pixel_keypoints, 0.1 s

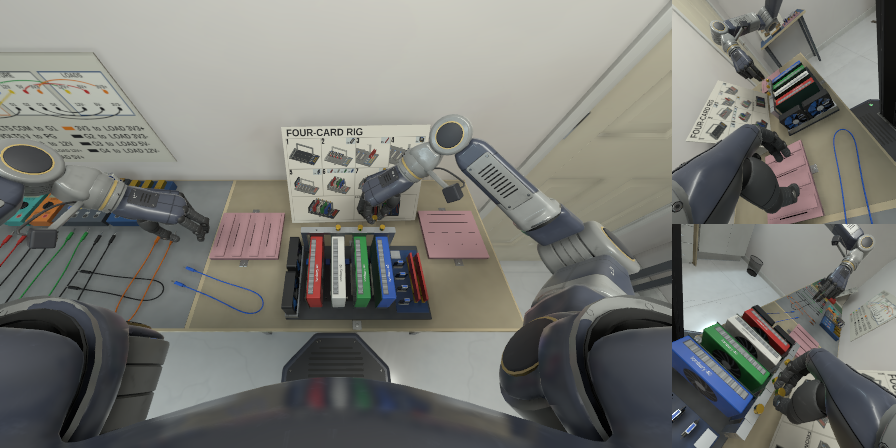R 99 -18 556, 1 54 84, -98 15 -9, 5, tips 15 37 124, 24 58 125, 6 57 125, -10 42 56, -22 42 51. L -333 27 502, 0 54 84, -98 15 -10, 39, tips 15 -20 124, 23 -73 125, 7 -74 125, -10 -40 66, -21 -39 59. Base. Head 0 57. Camera 645, 0 -54 -84

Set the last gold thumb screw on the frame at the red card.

R522436485521485488515487489t501511497i499494498m500495498r500500500l500500501 L314467500340519501364513499t500500500m500500500r500500500l501499500 B500500500 E499500
